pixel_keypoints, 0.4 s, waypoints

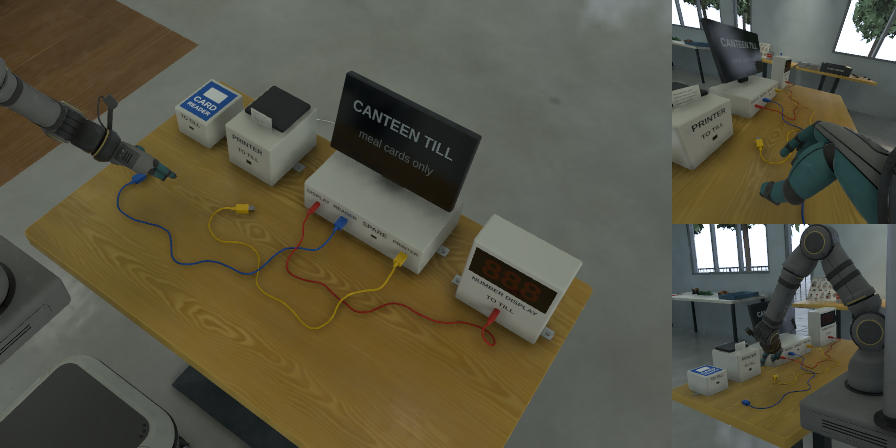R -354 -114 1369, 34 15 93, 76 53 -36, 26, tips 13 13 104, 13 66 106, 5 36 63. Base. Camera 1913, 4 -60 -80

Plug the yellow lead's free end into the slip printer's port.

R326400535362425525367451517t500500500i500500500m500500500
